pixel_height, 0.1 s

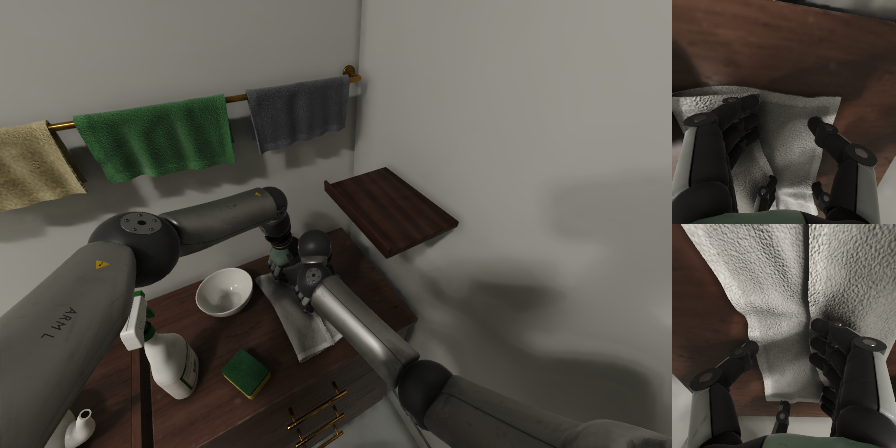R -46 680 445, 0 99 11, -88 5 -48, 60, tips 0 -39 145, 23 39 146, 0 39 147, -23 38 147. L -134 677 543, 8 98 17, 87 -15 48, 56, tips 0 38 145, 23 -36 146, 0 -36 147, -23 -36 146. Base. Head -8 42. Camera 707, 0 67 74, 100 0 0

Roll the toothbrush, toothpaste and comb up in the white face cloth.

R319295025500500500501t500501500i500502500m500500499r500500500 L292268027500500500501t500500500i500500500m500500499r500495501 B500500500
